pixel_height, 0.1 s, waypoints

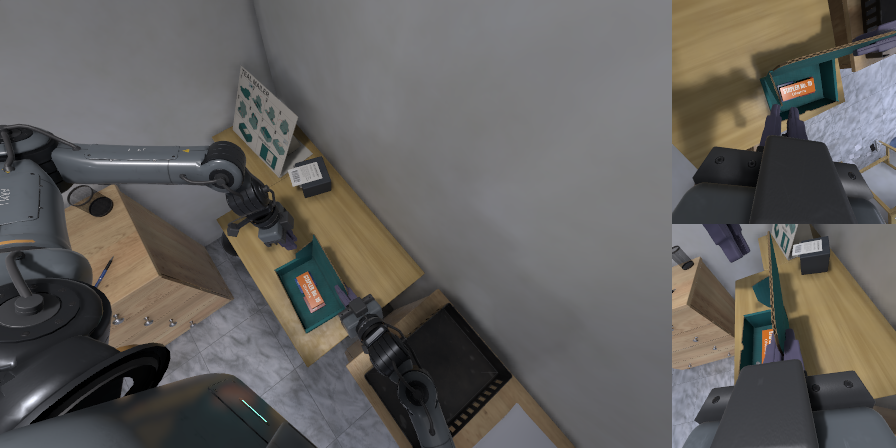R 15 739 110, -46 51 72, 86 6 51, 7. L -122 695 229, 30 94 -17, 7 -20 -98, 13. Base. Head 35 68. Camera 940, 0 93 38, 100 0 0

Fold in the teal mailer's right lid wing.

R341289201500500500494 L287234267500532494519 B500500500 E499500
